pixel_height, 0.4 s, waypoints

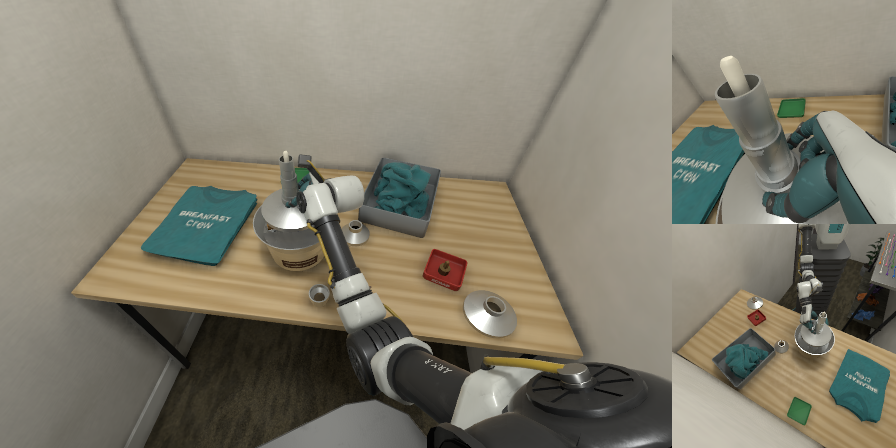R -116 513 602, -73 66 15, 20 0 98, 33, tips 15 14 124, 15 78 125, 6 45 63, -10 43 56, -22 42 51. Base. Head -23 46. Camera 751, 0 72 70, 100 0 0

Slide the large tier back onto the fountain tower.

R293200219500500500485t502523496i502478496m500500500r500500500l500500500 B500500500 E500500
